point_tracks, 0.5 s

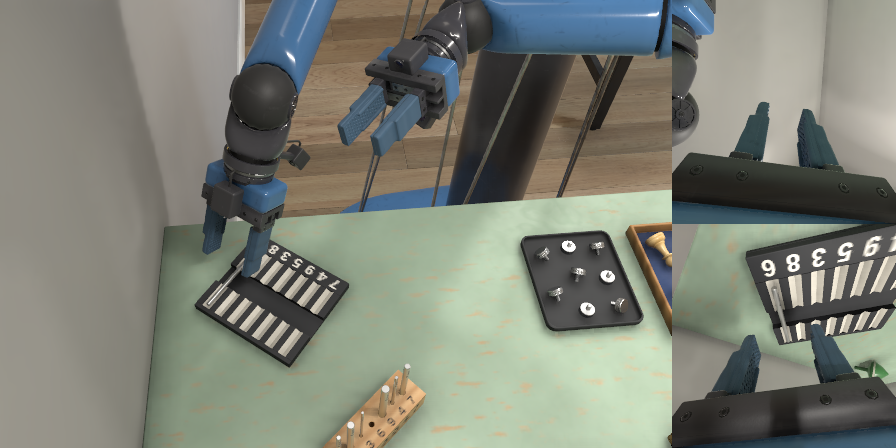R -139 40 824, -25 84 48, 84 43 -33, 57. L 32 -97 669, -59 69 -43, 78 33 -53, 34. Camera 742, -1 -59 -80
0: (247.1, 174.0, 0.767)
1: (209.0, 240.3, 0.837)
2: (253.6, 266.1, 0.811)
10: (422.2, 69.2, 0.720)
11: (384.5, 140.0, 0.655)
12: (344.8, 127.3, 0.684)

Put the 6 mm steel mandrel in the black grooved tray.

0: (247.4, 145.2, 0.737)
1: (207.9, 216.5, 0.807)
2: (254.1, 242.5, 0.781)
10: (422.6, 68.3, 0.721)
11: (384.9, 139.1, 0.655)
12: (345.2, 126.5, 0.684)
